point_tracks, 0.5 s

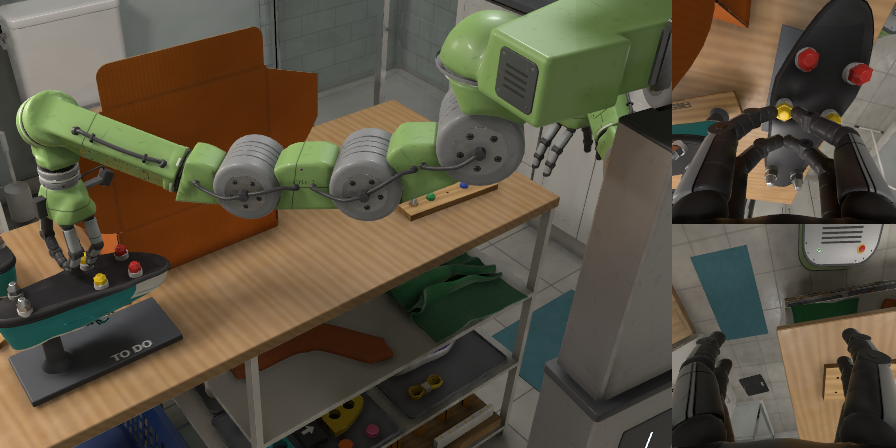R 509 -143 1678, -1 81 59, -88 27 -38, 126, tips 18 -74 147, 18 74 147, -18 74 147, -18 -74 147. L -428 57 1257, -4 83 56, 75 39 -53, 13, tips 18 14 147, 18 -15 146, -18 -7 143, -18 6 143. Base. Camera 982, 1 -81 -59
0: (578.1, 108.6, 1.607)
1: (592.5, 150.0, 1.706)
2: (541.3, 165.8, 1.650)
3: (0.018, -0.074, 0.147)
4: (0.018, 0.074, 0.147)
5: (-0.018, 0.074, 0.147)
6: (-0.018, -0.074, 0.147)
10: (62.7, 195.6, 1.190)
11: (80.1, 261.9, 1.248)
12: (68.5, 253.5, 1.266)
13: (0.018, 0.014, 0.147)
14: (0.018, -0.015, 0.146)
15: (-0.018, -0.007, 0.143)
16: (-0.018, 0.006, 0.143)
base: (0.000, 0.000, 0.000)

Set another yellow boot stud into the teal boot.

0: (578.0, 108.6, 1.607)
1: (592.3, 150.0, 1.706)
2: (541.1, 165.7, 1.650)
10: (64.5, 192.7, 1.201)
11: (71.2, 255.1, 1.266)
12: (78.1, 248.0, 1.282)
13: (0.018, 0.006, 0.144)
14: (0.018, -0.003, 0.141)
15: (-0.018, -0.002, 0.141)
16: (-0.018, 0.002, 0.142)
base: (0.000, 0.000, -0.001)
